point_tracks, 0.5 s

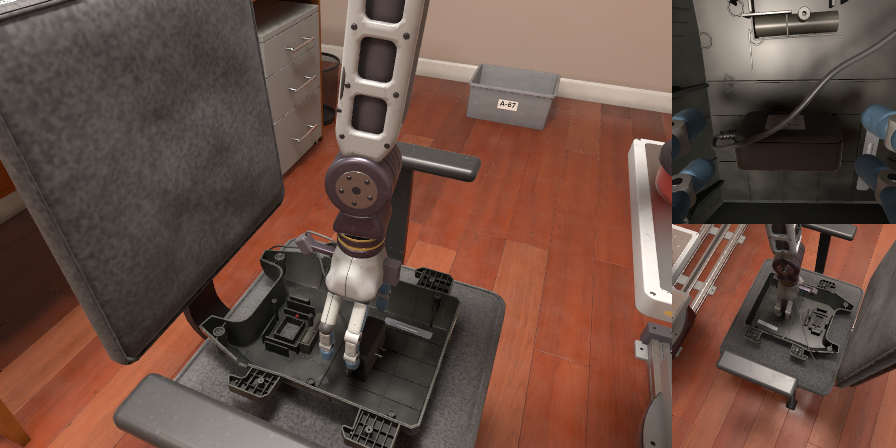R 29 145 694, -1 80 59, 41 -54 74, 98, tips 18 -57 147, 18 57 147, -18 57 147, -18 -57 147. Base. Camera 1085, -1 -79 -61
0: (358.8, 260.7, 0.623)
1: (338.7, 355.1, 0.651)
2: (370.0, 297.4, 0.738)
3: (0.018, -0.057, 0.147)
4: (0.018, 0.057, 0.147)
5: (-0.018, 0.057, 0.147)
6: (-0.018, -0.057, 0.147)
base: (0.000, 0.000, 0.000)

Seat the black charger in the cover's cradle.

0: (313.4, 257.8, 0.648)
1: (326.0, 354.5, 0.661)
2: (357.2, 295.9, 0.747)
3: (0.019, -0.057, 0.147)
4: (0.018, 0.058, 0.147)
6: (-0.018, -0.056, 0.146)
